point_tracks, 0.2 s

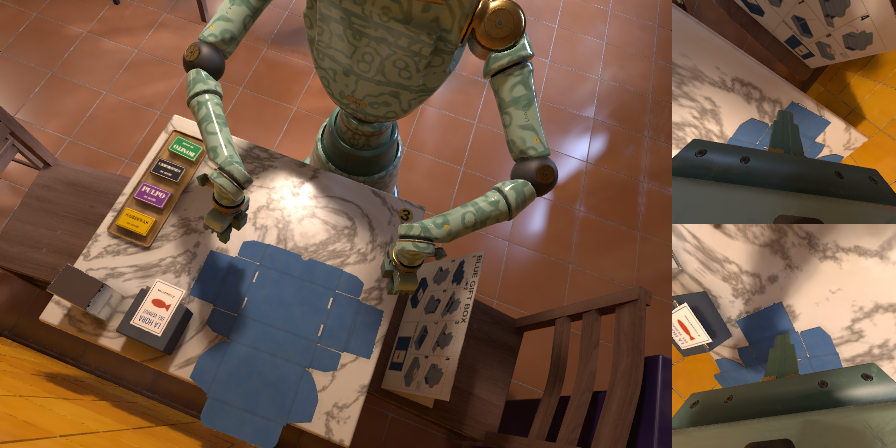R -272 32 1070, -26 61 75, 45 -62 65, 0. L 136 159 1067, -14 60 78, 6 80 -60, 0. Base. Camera 1857, 8 -39 -92
0: (227.1, 205.0, 0.979)
1: (221.1, 238.9, 1.063)
2: (226.1, 233.7, 1.076)
10: (403.8, 262.0, 0.973)
11: (391.3, 291.9, 1.061)
12: (390.1, 284.6, 1.073)
base: (0.000, 0.000, 0.000)

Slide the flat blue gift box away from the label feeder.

0: (227.4, 205.6, 0.983)
1: (221.3, 239.4, 1.066)
2: (226.2, 234.2, 1.079)
10: (386.2, 259.3, 0.968)
11: (377.1, 290.4, 1.055)
12: (377.0, 283.1, 1.068)
